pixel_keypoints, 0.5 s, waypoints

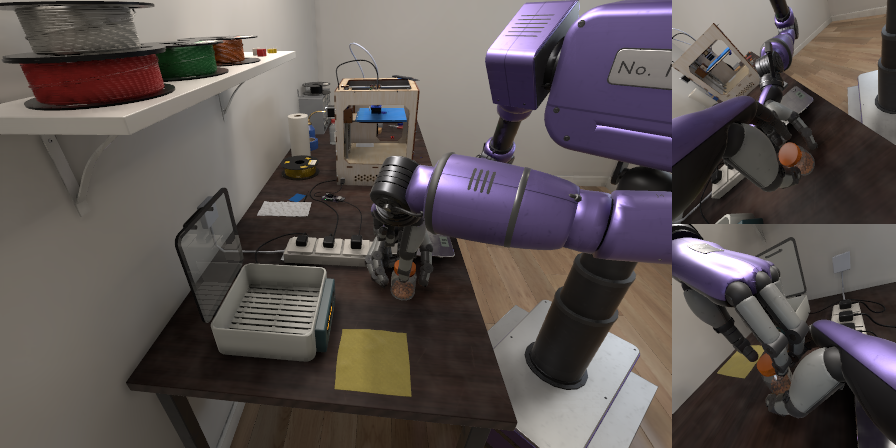R 192 155 946, -1 92 -39, -100 1 4, 84, tips 26 27 217, 41 137 219, 11 137 219, -17 70 115, -37 69 104. L 189 103 896, 4 85 53, -25 52 -81, 70, tips 26 -33 218, 42 -130 220, 11 -130 220, -18 -70 116, -37 -68 104. Camera 1420, -3 -85 -53

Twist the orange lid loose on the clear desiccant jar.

R563523497584583497548583498t500499501i501500500m500501500r500500501l500500499 L572502506567574500569542508t500500500r500500500l500500500
